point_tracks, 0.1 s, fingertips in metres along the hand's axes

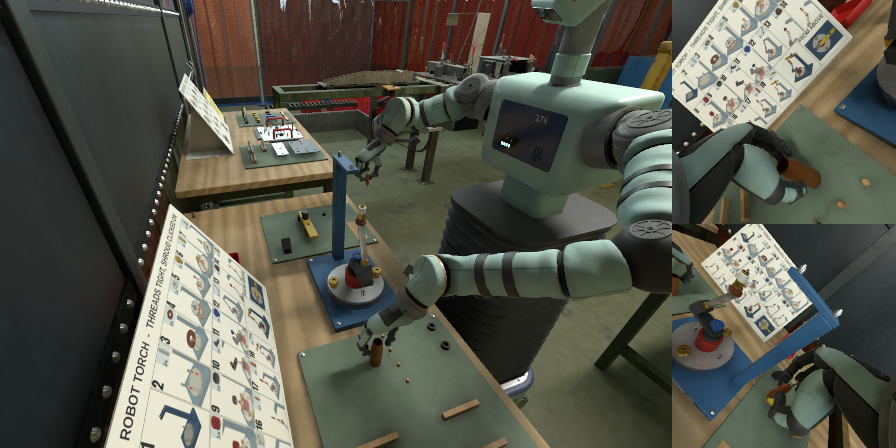R 86 -123 881, -2 83 55, -92 20 -33, 0, tips 14 29 90, 17 46 92, 5 38 53. L 87 253 649, -1 84 55, 94 -18 29, 35, tips 13 -16 105, 20 -63 105, 5 -63 105. Base. Camera 624, 1 -84 -55
0: (368.7, 137.9, 0.814)
1: (368.5, 179.0, 0.884)
2: (362.0, 180.1, 0.877)
3 thumb: (0.014, 0.029, 0.090)
4 index: (0.017, 0.046, 0.092)
5 middle: (0.005, 0.038, 0.053)
10: (382.4, 304.0, 0.583)
11: (388.4, 340.3, 0.657)
12: (364.9, 347.9, 0.641)
13 thumb: (0.013, -0.016, 0.105)
14 index: (0.020, -0.063, 0.105)
15 middle: (0.005, -0.063, 0.105)
base: (0.000, 0.000, 0.000)

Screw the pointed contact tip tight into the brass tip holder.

0: (377.9, 133.3, 0.762)
1: (376.8, 177.4, 0.832)
2: (370.2, 178.5, 0.825)
3 thumb: (0.016, 0.039, 0.085)
4 index: (0.018, 0.037, 0.086)
5 middle: (0.005, 0.037, 0.053)
10: (382.4, 304.1, 0.583)
11: (388.5, 340.3, 0.657)
12: (364.9, 347.9, 0.641)
13 thumb: (0.013, -0.015, 0.105)
